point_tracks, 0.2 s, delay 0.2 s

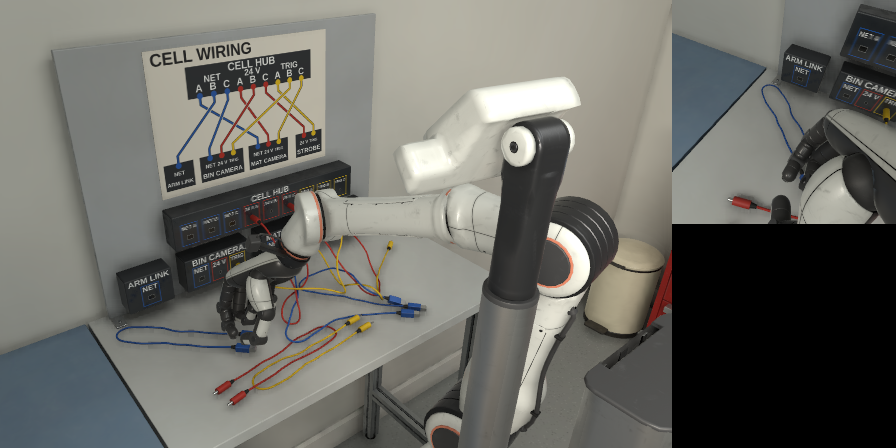R -176 217 1075, -16 98 7, -67 -16 73, 8, tips 24 46 154, 25 88 157, 9 62 105, -14 57 94, -30 56 84. Base. Camera 772, 1 -88 -47
0: (249.0, 277.4, 1.067)
1: (243.2, 343.7, 1.065)
2: (234.7, 339.0, 1.085)
3: (0.024, 0.046, 0.154)
4: (0.025, 0.088, 0.157)
5: (0.009, 0.062, 0.105)
6: (-0.014, 0.057, 0.094)
7: (-0.030, 0.056, 0.084)
base: (0.000, 0.000, 0.000)

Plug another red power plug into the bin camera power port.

0: (247.2, 302.5, 1.062)
1: (241.0, 369.3, 1.059)
2: (231.3, 364.3, 1.077)
3: (0.024, 0.045, 0.154)
6: (-0.015, 0.057, 0.093)
